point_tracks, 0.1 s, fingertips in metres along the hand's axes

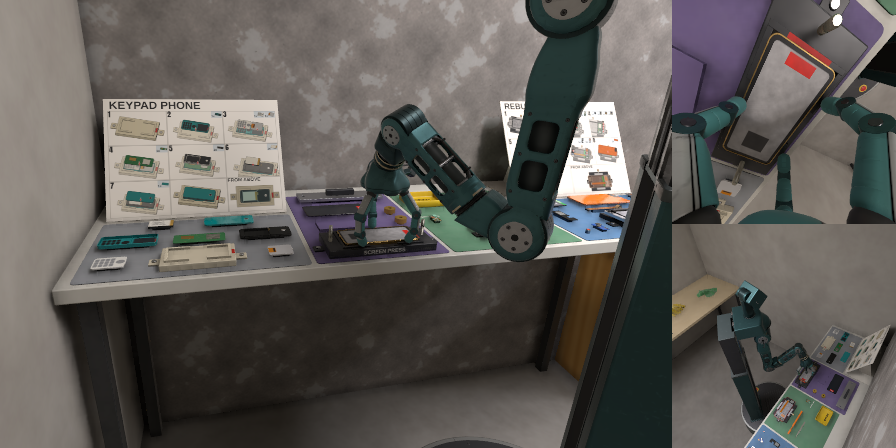R 96 17 950, -3 93 36, 25 36 -90, 98, tips 0 -57 152, 49 28 152, -49 28 152. Base. Camera 1198, 3 -93 -36
0: (384.5, 176.1, 0.906)
1: (371.3, 221.3, 1.003)
2: (390.6, 242.4, 0.897)
3 thumb: (0.000, -0.057, 0.152)
4 index: (0.049, 0.028, 0.152)
5 middle: (-0.049, 0.028, 0.152)
base: (0.000, 0.000, 0.000)

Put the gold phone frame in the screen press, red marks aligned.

0: (384.6, 171.3, 0.903)
1: (371.3, 217.1, 1.000)
2: (390.9, 237.9, 0.893)
3 thumb: (0.000, -0.059, 0.152)
